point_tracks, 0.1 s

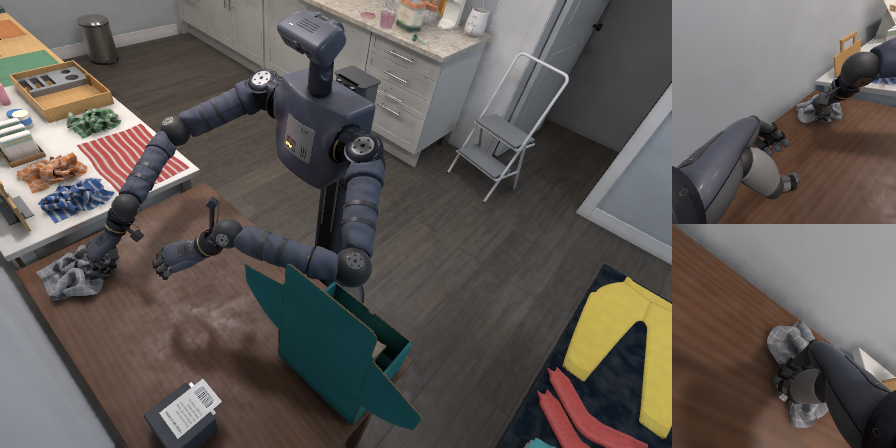R -690 140 1226, -10 71 70, -73 43 -54, 0, tips 15 45 124, 22 51 126, 5 51 125, -13 47 122, -28 50 110. L -431 104 1080, -38 45 81, 88 -8 46, 41, tips 15 -19 124, 21 -75 125, 4 -75 125, -12 -76 121, -28 -78 109. Base. Camera 1057, 11 -70 -71
0: (97.3, 242.5, 1.142)
1: (112.9, 267.3, 1.231)
2: (106.2, 270.5, 1.220)
3: (0.015, 0.045, 0.124)
4: (0.022, 0.051, 0.126)
5: (0.005, 0.051, 0.125)
6: (-0.013, 0.047, 0.122)
7: (-0.028, 0.050, 0.110)
10: (178.2, 243.7, 0.983)
11: (187.1, 260.3, 1.094)
12: (162.9, 263.1, 1.066)
13: (0.015, -0.019, 0.124)
14: (0.021, -0.075, 0.125)
15: (0.004, -0.075, 0.125)
16: (-0.012, -0.076, 0.121)
17: (-0.028, -0.078, 0.109)
base: (0.000, 0.000, 0.000)

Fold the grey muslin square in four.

0: (98.6, 243.3, 1.147)
1: (114.5, 267.7, 1.236)
2: (107.6, 271.0, 1.226)
3: (0.018, 0.072, 0.110)
4: (0.019, 0.033, 0.118)
5: (0.005, 0.043, 0.121)
7: (-0.028, 0.049, 0.109)
10: (177.9, 243.9, 0.983)
11: (186.9, 260.5, 1.094)
12: (162.7, 263.3, 1.066)
17: (-0.028, -0.077, 0.109)
